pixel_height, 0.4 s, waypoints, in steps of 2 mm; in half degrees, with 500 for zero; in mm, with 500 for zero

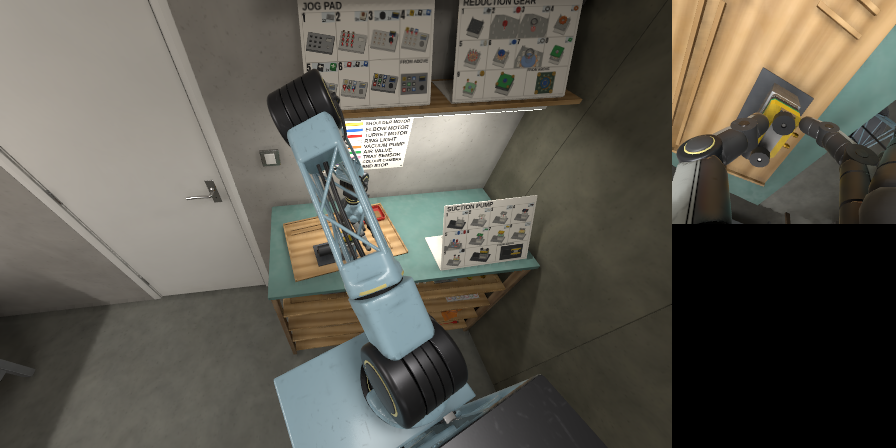R 65 888 747, 0 100 0, 71 0 -71, 35, tips 0 -30 176, 30 125 157, 0 28 178, -30 124 157. Camera 1916, 0 75 66, 100 0 0

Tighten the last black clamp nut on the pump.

R350229514500502500492t500504500i500500500m500496500r500500501
